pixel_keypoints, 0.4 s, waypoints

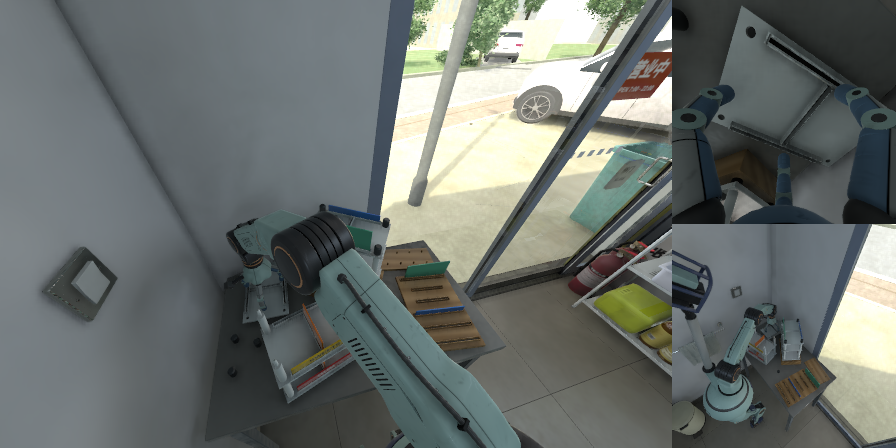R -252 229 785, 0 76 65, -23 -64 74, 122, tips 0 -68 147, 60 35 147, -60 35 147. Base. Camera 747, 0 -76 -65

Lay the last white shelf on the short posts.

R421559517427614528428573502t500509500i485491499m515491500 B500500500
